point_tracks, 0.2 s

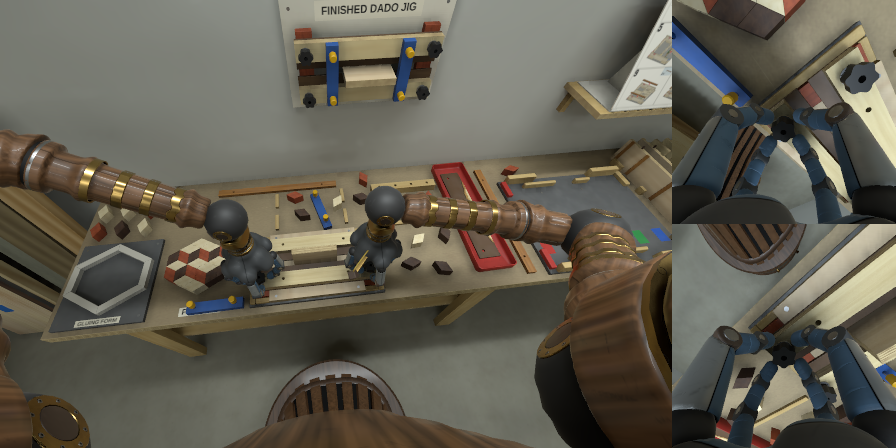R 100 120 804, 0 56 83, -19 -82 55, 43, tips 0 -31 179, 30 -4 179, 4 31 178, -32 5 179. L -215 149 783, 0 56 83, -21 -81 54, 42, tips 0 31 180, 31 -2 179, -2 -31 180, -30 2 179. Base. Camera 785, 0 -55 -83
0: (374.6, 244.2, 0.705)
1: (372.7, 274.8, 0.787)
2: (367.1, 255.2, 0.821)
3: (0.000, -0.031, 0.179)
4: (0.030, -0.004, 0.179)
5: (0.004, 0.031, 0.178)
6: (-0.032, 0.005, 0.179)
10: (247.0, 256.8, 0.683)
11: (257.5, 266.3, 0.799)
12: (258.8, 286.7, 0.766)
13: (0.000, 0.031, 0.180)
14: (0.031, -0.002, 0.179)
15: (-0.002, -0.031, 0.180)
16: (-0.030, 0.002, 0.179)
base: (0.000, 0.000, 0.000)

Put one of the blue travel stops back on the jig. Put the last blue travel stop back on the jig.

0: (374.6, 244.2, 0.704)
1: (373.5, 277.5, 0.782)
2: (366.3, 252.7, 0.826)
3: (0.000, -0.039, 0.179)
4: (0.040, -0.001, 0.179)
5: (0.001, 0.040, 0.179)
6: (-0.040, 0.001, 0.179)
10: (246.9, 256.8, 0.683)
11: (257.2, 263.5, 0.804)
12: (258.9, 289.9, 0.761)
13: (0.000, 0.041, 0.179)
14: (0.040, 0.000, 0.179)
15: (-0.001, -0.040, 0.179)
16: (-0.040, 0.000, 0.179)
